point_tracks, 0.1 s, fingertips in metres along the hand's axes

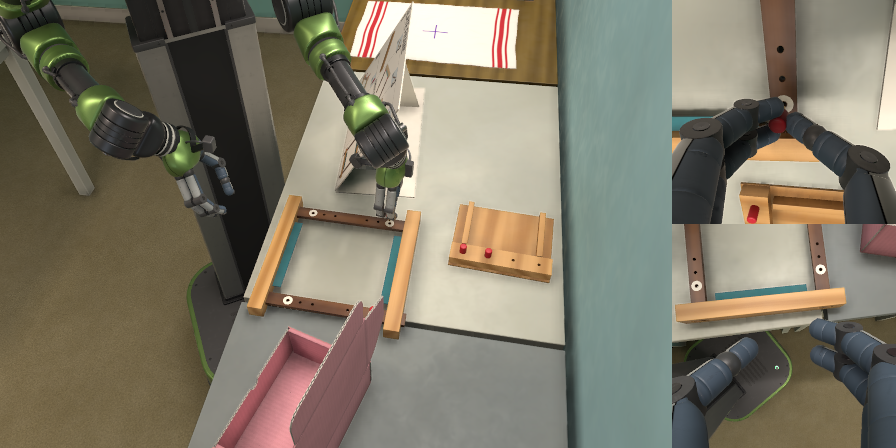R -215 -48 1136, 51 69 51, -26 69 -67, 40, tips 0 -29 145, 12 28 147, -12 28 146. L 113 -31 1266, 3 72 70, 38 -65 66, 1, tips 0 9 145, 12 -9 146, -12 -10 146. Base. Camera 1008, -6 -65 -76
0: (178.7, 149.4, 1.075)
1: (226.1, 187.2, 1.157)
2: (213.6, 208.4, 1.116)
3 thumb: (0.000, -0.029, 0.145)
4 index: (0.012, 0.028, 0.147)
5 middle: (-0.012, 0.028, 0.146)
10: (391.2, 162.8, 1.182)
11: (390.7, 204.8, 1.273)
12: (387.5, 211.3, 1.259)
13 thumb: (0.000, 0.009, 0.145)
14 index: (0.012, -0.009, 0.146)
15 middle: (-0.012, -0.010, 0.146)
base: (0.000, 0.000, 0.000)

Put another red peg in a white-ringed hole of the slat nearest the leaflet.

0: (178.9, 149.5, 1.075)
1: (226.3, 187.2, 1.157)
2: (213.7, 208.6, 1.116)
10: (391.2, 163.6, 1.186)
11: (391.0, 205.9, 1.275)
12: (387.9, 211.9, 1.262)
13 thumb: (0.000, 0.000, 0.140)
14 index: (0.012, -0.002, 0.143)
15 middle: (-0.012, -0.001, 0.143)
